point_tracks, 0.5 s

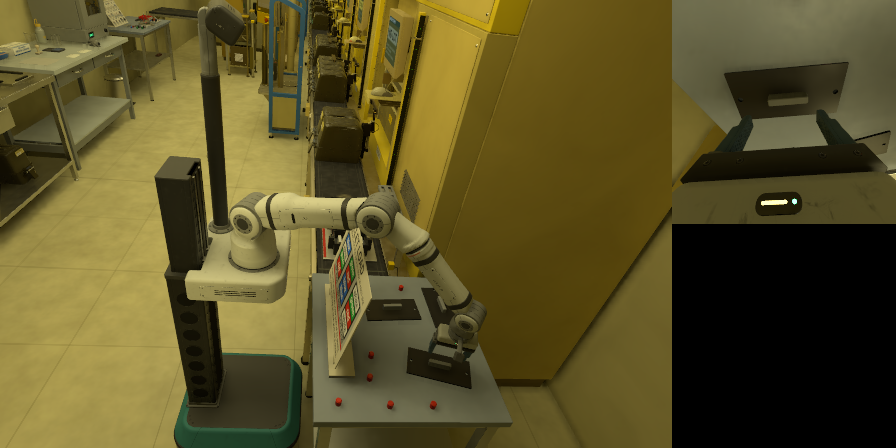R 347 401 1208, -7 69 72, -97 -21 10, 92. Base. Camera 1048, 10 -82 -56
0: (458.0, 333.2, 1.121)
1: (464.6, 356.3, 1.202)
2: (428.5, 347.6, 1.213)
base: (0.000, 0.000, 0.000)

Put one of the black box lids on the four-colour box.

0: (453.8, 338.0, 1.132)
1: (460.6, 360.5, 1.213)
2: (425.5, 351.9, 1.225)
